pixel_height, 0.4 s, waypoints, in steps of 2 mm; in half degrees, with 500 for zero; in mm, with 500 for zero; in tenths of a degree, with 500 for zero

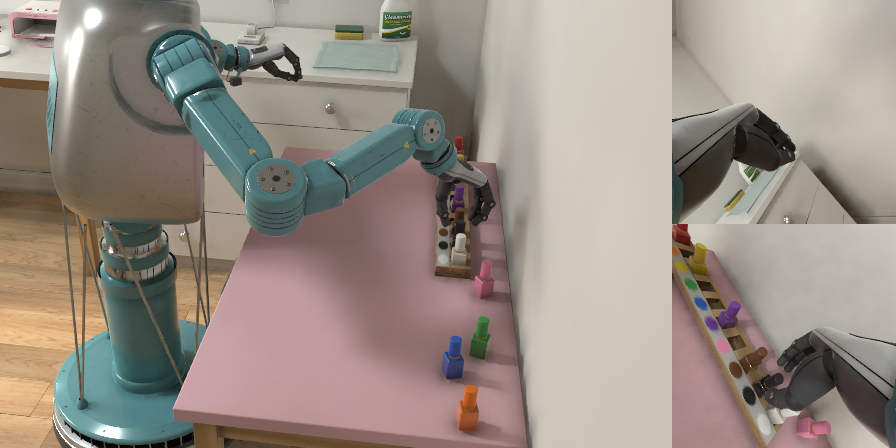R 248 717 1256, 1 100 0, 96 -1 29, 39, tips 14 20 124, 21 74 126, 4 73 125. L -84 706 1955, 66 71 25, -66 71 -25, 0, tips 14 -43 124, 21 -53 125, 4 -49 125. Base. Camera 1560, 1 51 86, 100 -3 0

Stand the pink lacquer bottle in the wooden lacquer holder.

R461210430500514501500t500500500i500500500m500500500 L295075427t500498499i500501500m500502499 B500500500
